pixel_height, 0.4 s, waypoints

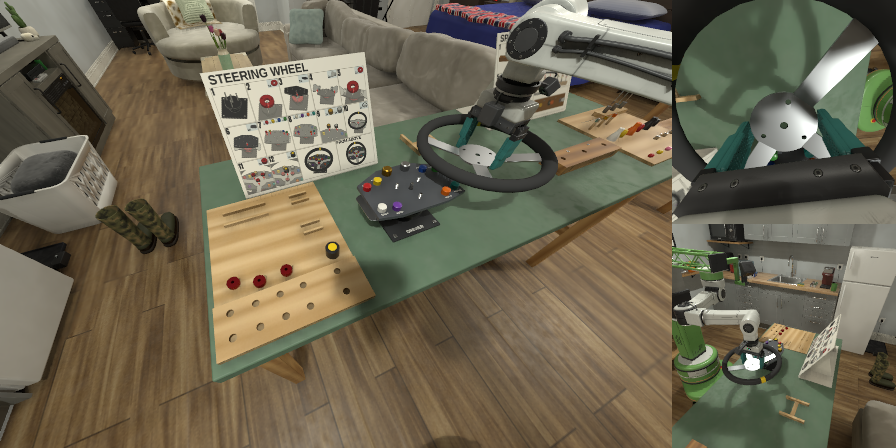R 339 307 465, 0 100 0, 45 -1 -89, 89. Base. Camera 442, 0 78 63, 100 0 0

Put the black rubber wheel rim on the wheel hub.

R436163137500444500489 B500500500
